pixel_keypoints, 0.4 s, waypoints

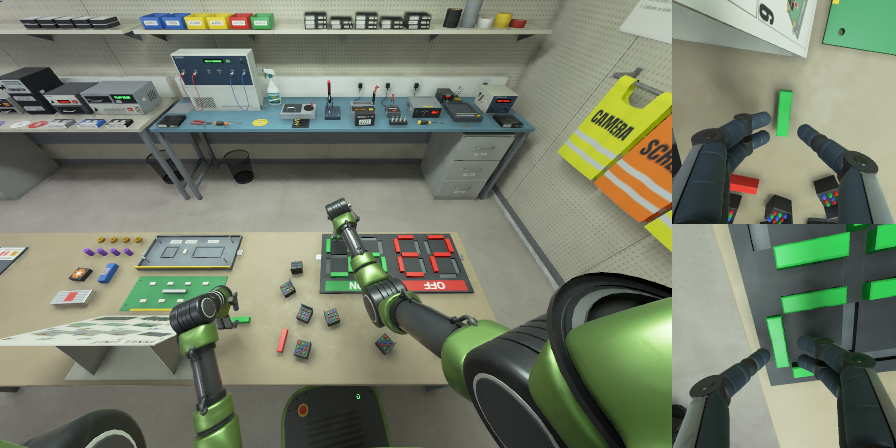R 11 46 999, -1 65 76, -6 76 -65, 29, tips 0 -24 145, 12 22 146, -12 22 147. L -345 307 757, 0 65 76, -4 -76 65, 29, tips 0 24 145, 12 -23 146, -12 -23 146. Base. Camera 1626, 0 -65 -76

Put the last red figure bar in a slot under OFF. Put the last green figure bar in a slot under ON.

R497494441501513450492527448i500501500m500501500 L384613500400625495396643504t500499500i500501500m500499500 B500500500
